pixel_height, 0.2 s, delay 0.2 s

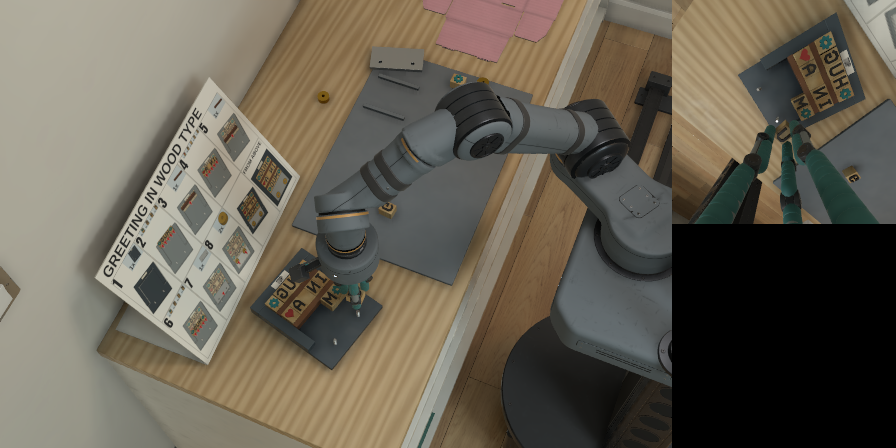R -65 1558 687, 2 100 0, -91 2 40, 27. Base. Camera 1644, -6 88 47, 100 6 0

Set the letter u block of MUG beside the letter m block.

R328305072500527502494 B500500500
